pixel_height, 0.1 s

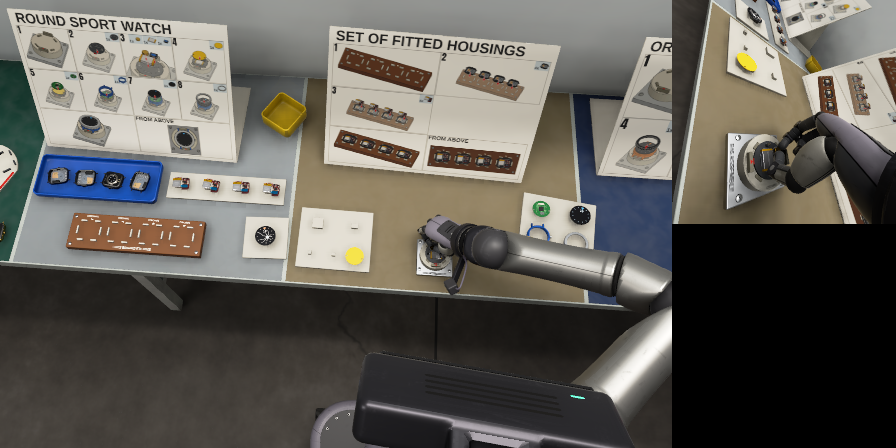R 180 1138 397, 0 100 0, -65 0 76, 0, tips 15 29 90, 16 46 92, 6 37 55, -8 35 49. Base. Camera 1165, -1 93 36, 100 1 0

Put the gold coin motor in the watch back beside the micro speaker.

R432245026500500500501t500498500i500501500m500500500r500500500 B500500500
